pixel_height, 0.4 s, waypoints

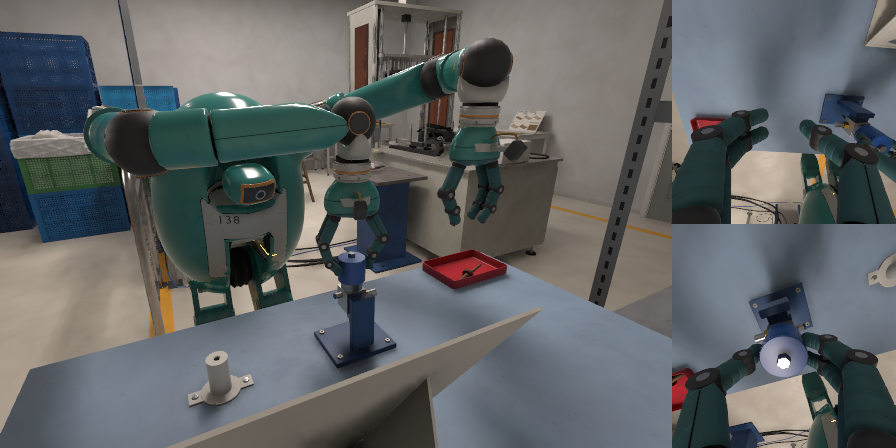R 23 266 558, -1 100 0, -98 0 -18, 39, tips 0 -30 145, 12 26 146, -12 26 146. L 221 188 580, -1 100 0, -89 0 -46, 34, tips 0 26 145, 12 -25 146, -12 -25 147. Base. Camera 424, 0 33 94, 100 1 0

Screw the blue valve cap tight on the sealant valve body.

R351261158500603500486t500521493i500483495m500483495 L466213237500500500499t500500500i500501500m500500500
